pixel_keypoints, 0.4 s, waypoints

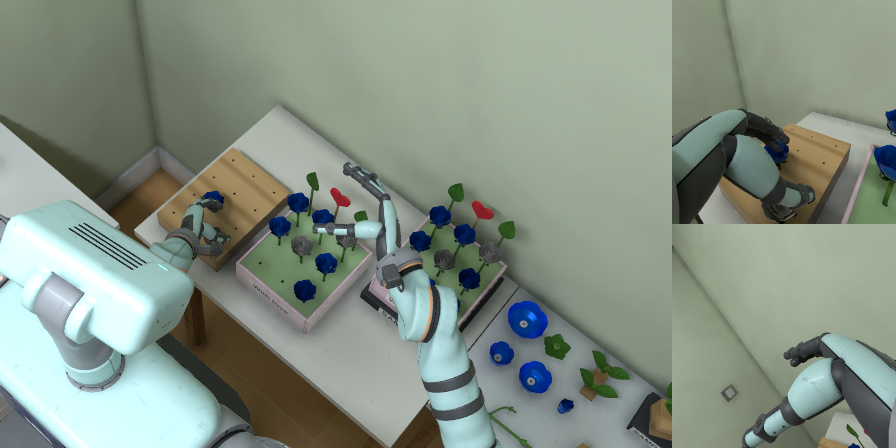R -1 -34 1104, -91 -37 21, 42 -83 37, 81, tips 13 -10 103, 18 89 104, 3 90 105. L -225 -3 1577, 52 10 85, 32 90 -30, 53, tips 12 -6 104, 18 -73 106, 3 -72 105. Base. Camera 1537, 10 -48 -87

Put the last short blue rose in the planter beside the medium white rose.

R579508500483505500514416500 L317445526365482524355430525t500500500i500500500m500501500 B500500500
